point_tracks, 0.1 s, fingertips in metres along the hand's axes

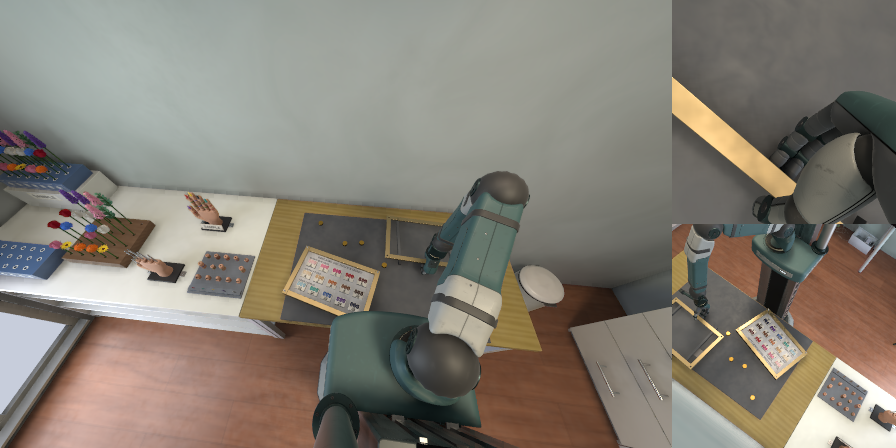R 406 169 1011, 10 -4 99, -13 99 5, 28, tips 15 25 124, 21 68 126, 4 68 125. Base. Camera 967, 0 -56 -83
0: (434.0, 266.5, 0.892)
1: (425.7, 255.2, 1.010)
2: (424.1, 265.6, 1.013)
3 thumb: (0.015, 0.025, 0.124)
4 index: (0.021, 0.068, 0.126)
5 middle: (0.004, 0.068, 0.125)
base: (0.000, 0.000, 0.000)

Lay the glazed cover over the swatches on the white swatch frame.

0: (433.7, 265.4, 0.896)
1: (425.4, 254.3, 1.014)
2: (423.8, 264.7, 1.016)
